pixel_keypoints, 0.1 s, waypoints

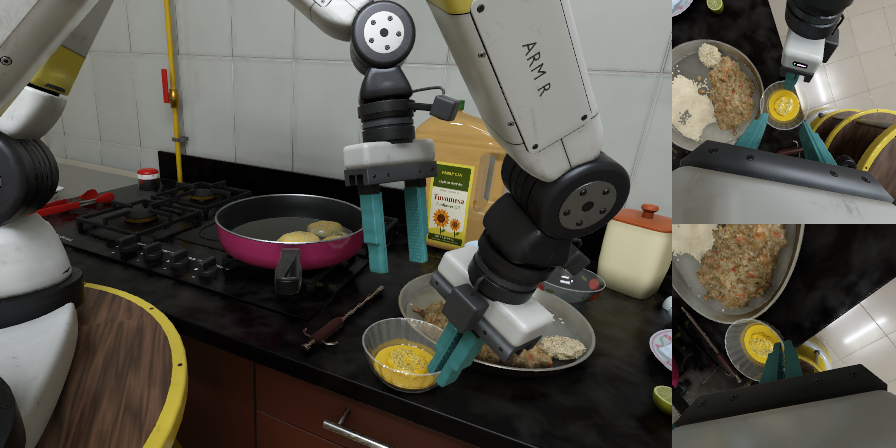R 127 171 505, -23 79 57, 51 59 -63, 5. L 79 42 543, 10 99 12, -83 15 -54, 55. Camera 1229, 5 -94 -33

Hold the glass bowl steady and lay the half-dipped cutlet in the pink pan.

R649608503598700504615730498 L558487515543637515587614514
